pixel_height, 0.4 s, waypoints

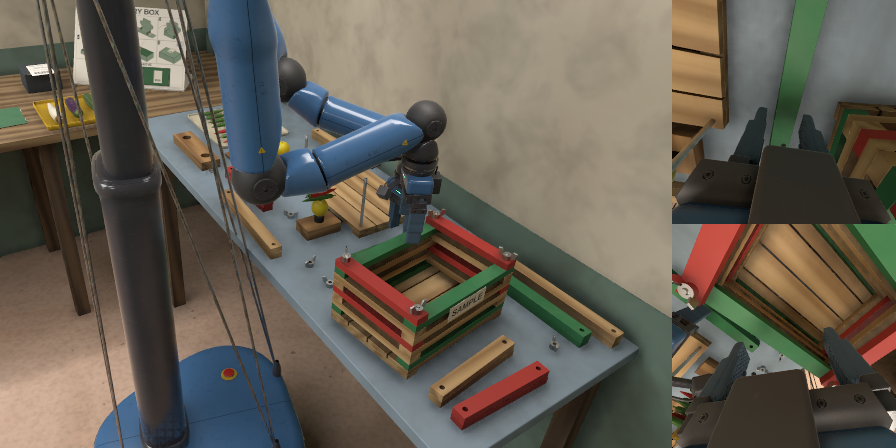R 193 642 999, 0 100 0, 2 0 -100, 94. L 209 776 1185, 0 100 1, 57 1 -82, 42. Base. Camera 843, 4 55 84, 100 -7 0

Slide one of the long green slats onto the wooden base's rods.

R409221202 L400230060499500500500 B500500500
